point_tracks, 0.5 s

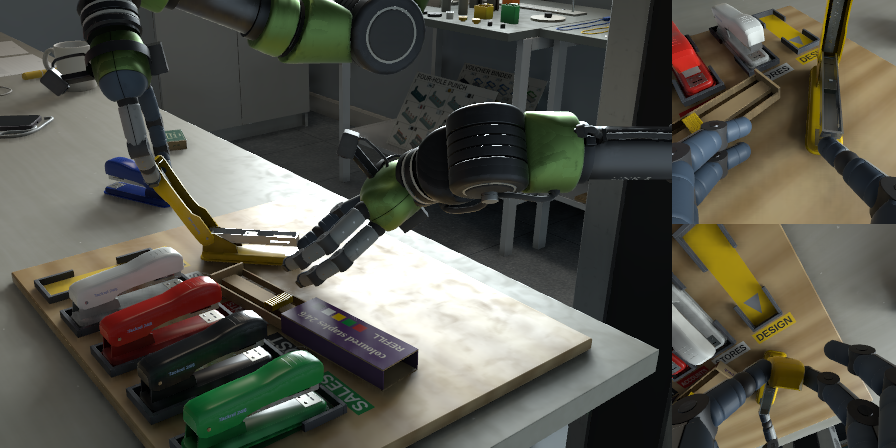R -206 -63 872, 17 88 44, -16 -41 90, 30, tips 0 -17 144, 12 41 147, -12 18 150. L -32 33 850, -79 56 26, 6 -35 94, 55, tips 0 37 146, 12 -35 147, -12 -35 147. Camera 1160, -1 -92 -40
0: (119.7, 61.7, 0.819)
1: (149.6, 174.5, 0.849)
2: (151.7, 158.9, 0.894)
3: (0.000, -0.017, 0.144)
4: (0.012, 0.041, 0.147)
5: (-0.012, 0.018, 0.150)
10: (394.7, 190.9, 0.819)
11: (308.5, 240.9, 0.884)
12: (302.0, 267.5, 0.815)
13: (0.000, 0.037, 0.146)
14: (0.012, -0.035, 0.147)
15: (-0.012, -0.035, 0.147)

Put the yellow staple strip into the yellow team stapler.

0: (119.4, 62.1, 0.819)
1: (149.5, 172.4, 0.856)
2: (151.1, 161.5, 0.887)
3: (0.000, -0.011, 0.143)
5: (-0.012, 0.004, 0.145)
10: (391.3, 150.9, 0.797)
11: (316.6, 233.7, 0.835)
12: (319.8, 244.5, 0.807)
13: (0.000, 0.013, 0.146)
14: (0.012, -0.011, 0.147)
15: (-0.012, -0.012, 0.147)
